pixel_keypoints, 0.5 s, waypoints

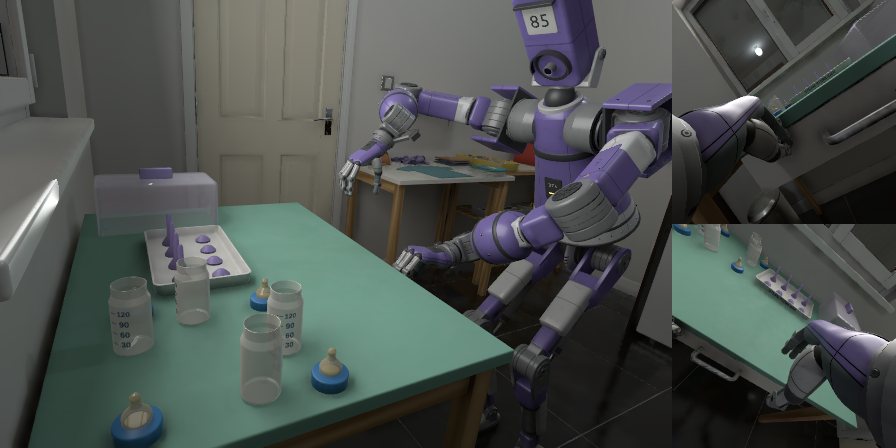R 74 -92 1095, -7 95 30, -88 8 -47, 70, tips 15 5 124, 21 89 125, 4 89 125, -13 90 121. L 142 140 939, -64 76 -9, 60 58 55, 0, tips 15 -43 124, 22 -53 125, 4 -48 124, -13 -51 122. Base. Camera 1142, 7 -95 -30

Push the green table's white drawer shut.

R530383500540448502510450498t500500500i500499500m500500500r500500500 L594524498566586501561580501t500497499i500503499m500498501r500500500 B500500500
